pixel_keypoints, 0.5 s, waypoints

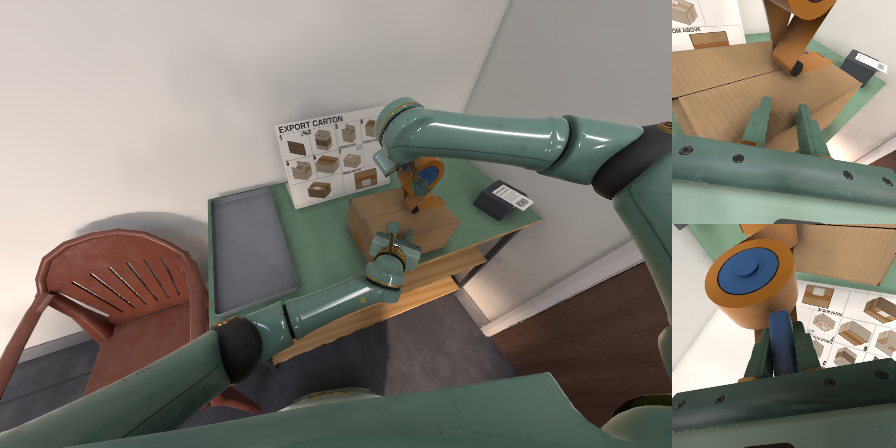R 156 -154 538, 25 -7 96, -79 56 25, 22. L 182 20 617, 42 -47 78, 90 34 -28, 30. Base. Head -7 50. Camera 633, 0 -64 -77

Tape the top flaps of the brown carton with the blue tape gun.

R515413495531418494524426487 L554548508573517506553506509 B500500500 E501500
